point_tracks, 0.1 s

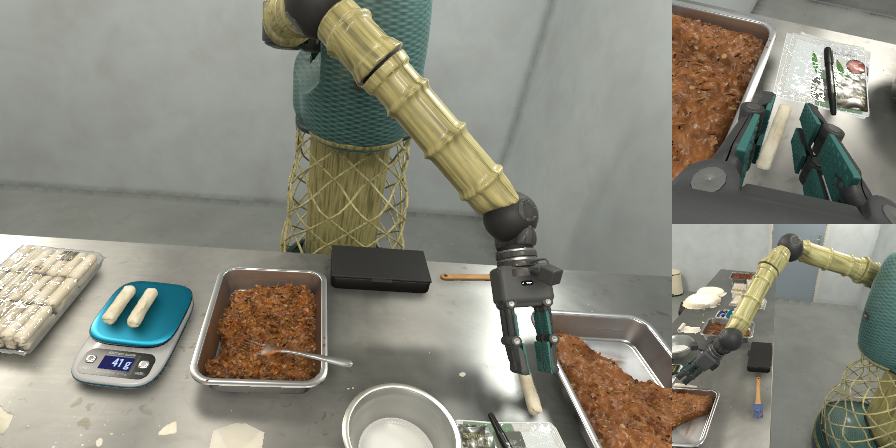R 305 212 704, 6 97 -23, -100 7 1, 30. Camera 598, 8 -84 -54
0: (519.4, 282.2, 0.732)
1: (547.7, 358.7, 0.704)
2: (515.1, 360.7, 0.704)

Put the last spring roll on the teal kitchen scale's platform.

0: (519.6, 294.4, 0.737)
1: (547.7, 370.8, 0.708)
2: (515.3, 372.8, 0.709)
